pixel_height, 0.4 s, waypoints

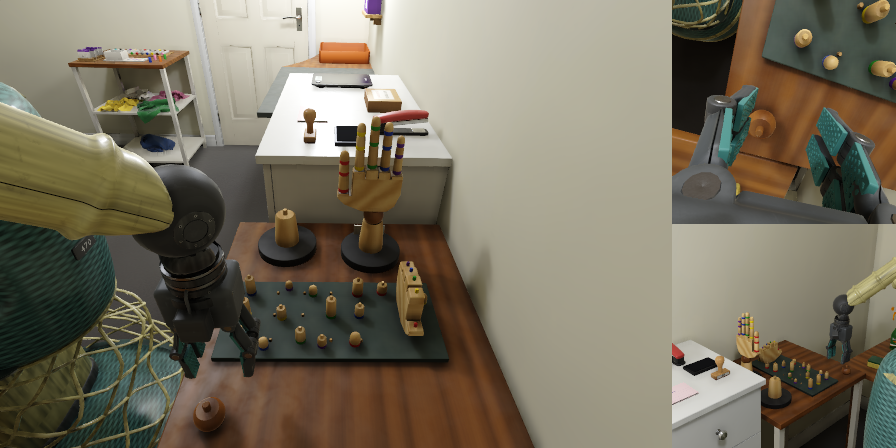R -144 415 275, 1 100 1, 100 -1 3, 61. Base. Camera 506, 1 58 81, 100 -2 0

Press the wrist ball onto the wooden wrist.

R201392068499502500500 B500500500
